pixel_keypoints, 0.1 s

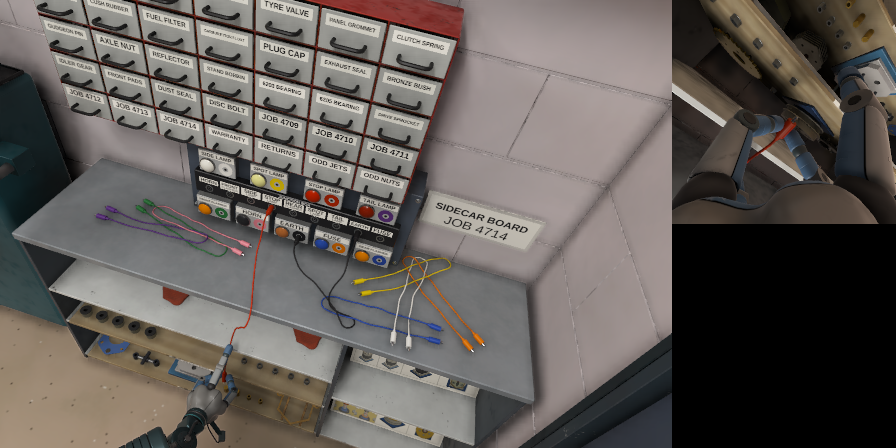R -334 457 1257, 18 -30 94, -95 -29 9, 8, tips 0 -13 157, 97 0 156, 0 14 157, -109 0 150. Base. Camera 1644, 14 -70 -70

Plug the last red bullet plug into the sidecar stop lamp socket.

R369765488391725489384721489t500512494i500500500m500483491r500500500 B500500500
